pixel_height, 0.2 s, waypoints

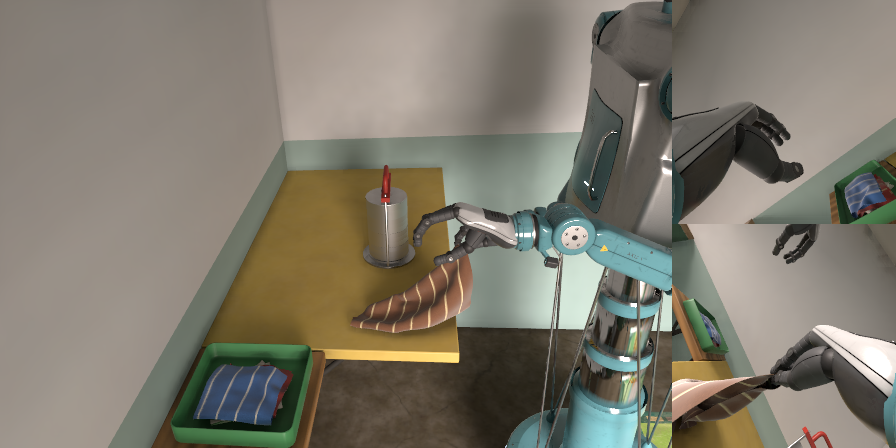R 227 664 1056, -80 57 21, -60 -72 -35, 0, tips 14 41 125, 23 49 125, 4 48 126. L 121 509 810, -79 62 5, 61 79 -5, 40, tips 15 -19 124, 21 -74 125, 4 -75 125. Base. Camera 865, -4 48 87, 100 8 0

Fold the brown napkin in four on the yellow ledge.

R459234222488509500501t503518493i497489496m500495497 L429247357500500500499t500500500i500500500m500500500 B499499500
